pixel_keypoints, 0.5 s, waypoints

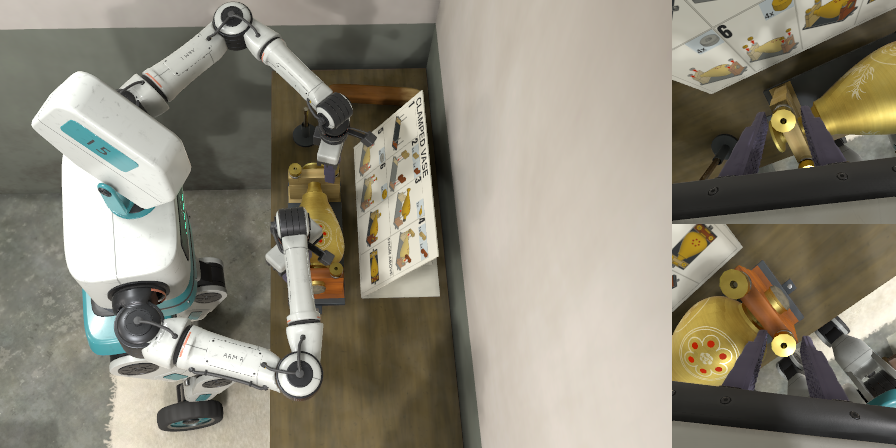R -91 106 1725, -2 42 91, -69 65 -31, 46. L -8 -136 1836, -2 41 91, -24 88 -41, 46. Base. Camera 1769, 2 -41 -91

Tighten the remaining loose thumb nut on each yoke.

R458537500467560497453576503 L497379500494420505497411495 B500500500
